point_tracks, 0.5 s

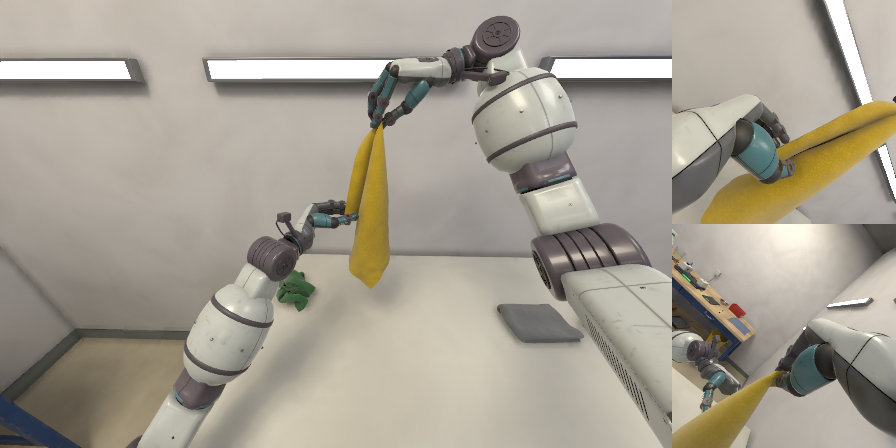R 101 -244 530, -52 64 57, -85 -37 -37, 0, tips 22 48 153, 30 65 155, 6 60 153. L 35 -33 641, 96 -16 25, 29 49 -82, 32, tips 22 -32 153, 30 -84 155, 6 -84 155. Base. Head 0 30. Camera 1525, 0 -87 -50
0: (414.4, 67.5, 0.462)
1: (380.9, 122.0, 0.534)
2: (374.3, 117.4, 0.526)
3: (0.022, 0.048, 0.153)
4: (0.030, 0.065, 0.155)
5: (0.006, 0.060, 0.153)
10: (305.9, 217.9, 0.611)
11: (350.6, 215.8, 0.620)
12: (344.4, 207.7, 0.662)
13: (0.022, -0.032, 0.153)
14: (0.030, -0.084, 0.155)
15: (0.006, -0.084, 0.155)
base: (0.000, 0.000, 0.000)
head: (0.001, 0.522)

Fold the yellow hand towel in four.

0: (414.4, 67.1, 0.461)
1: (380.9, 121.7, 0.533)
2: (374.3, 117.1, 0.525)
3: (0.026, 0.085, 0.136)
4: (0.028, 0.037, 0.142)
5: (0.007, 0.051, 0.148)
10: (309.2, 217.4, 0.613)
11: (353.6, 215.3, 0.622)
12: (347.3, 207.3, 0.665)
head: (0.001, 0.524)
